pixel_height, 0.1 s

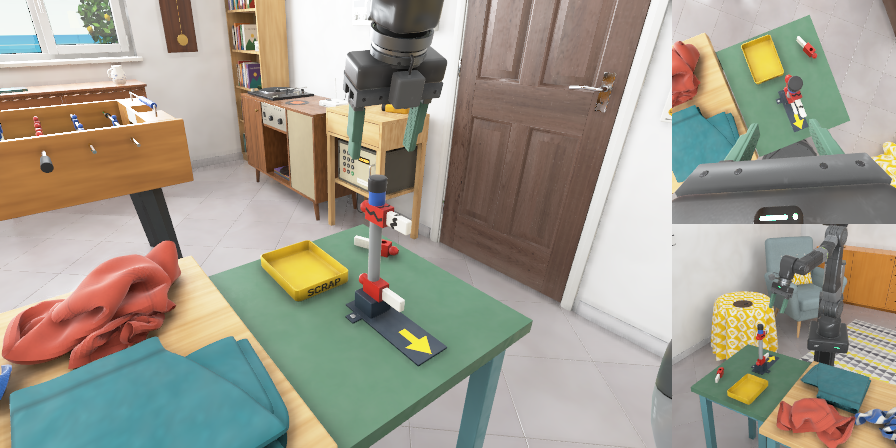R 62 145 535, -6 95 32, 95 -4 32, 71. Base. Camera 493, 0 44 90, 100 1 0

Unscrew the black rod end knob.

R384139352502507505500 B500500500
